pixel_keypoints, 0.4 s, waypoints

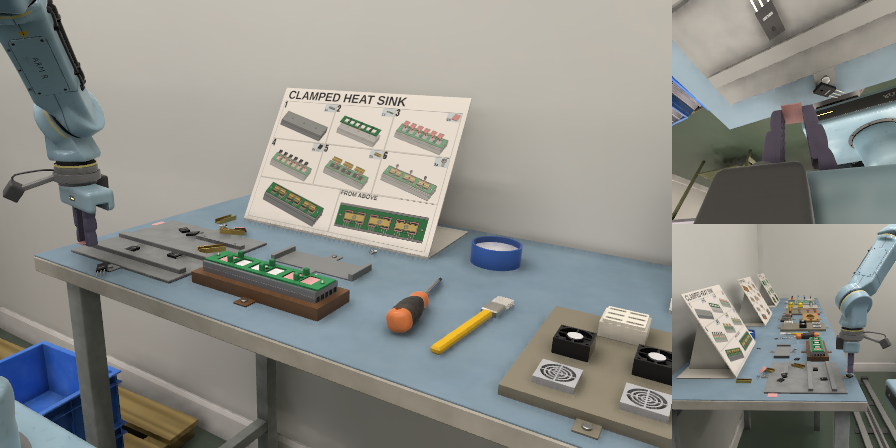R -410 18 947, -1 96 29, 73 20 -65, 19. Base. Camera 335, 2 -96 -28

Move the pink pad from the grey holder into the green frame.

R323400439322512439336519443 B500500500
